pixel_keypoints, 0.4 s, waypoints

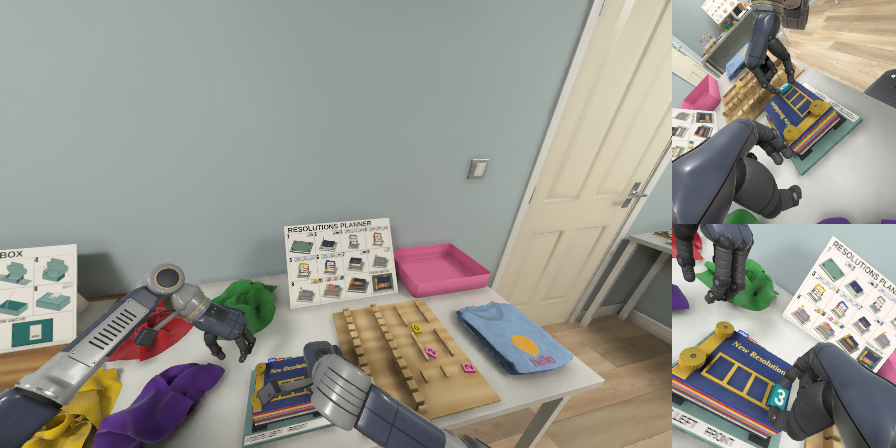R -56 354 509, -13 86 49, -20 -51 84, 14, tips 15 26 124, 15 67 126, 7 45 64, -10 41 58, -22 41 52. L -251 316 542, 0 91 41, -100 1 -3, 34, tips 15 -22 124, 23 -71 126, 6 -71 125, -10 -40 66, -22 -39 59. Base. Head -12 24. Camera 618, 0 -91 -41

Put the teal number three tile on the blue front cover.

R472678522475738514474724493t499505499i501492498m500500500r500501499l501499501 L386638501383694501408692501t500500500i500500500m500500500r500500500l500500500 B500500500 E500500
